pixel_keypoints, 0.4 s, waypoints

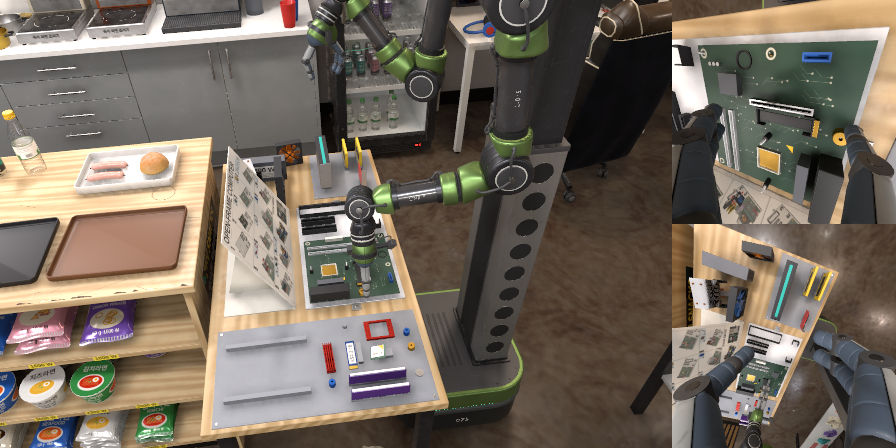R -35 -455 1537, 4 75 65, 86 -36 36, 65, tips 0 -42 145, 12 40 146, -12 40 146. L 74 116 1406, 4 46 89, 9 88 -46, 126, tips 0 77 145, 12 -74 147, -12 -74 146. Base. Camera 1068, -4 -75 -65

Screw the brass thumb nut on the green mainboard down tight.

R485212500473278499500266501t500500500i500500500m500500500 L521534500522596502519527498t500494502i500500500m500500500
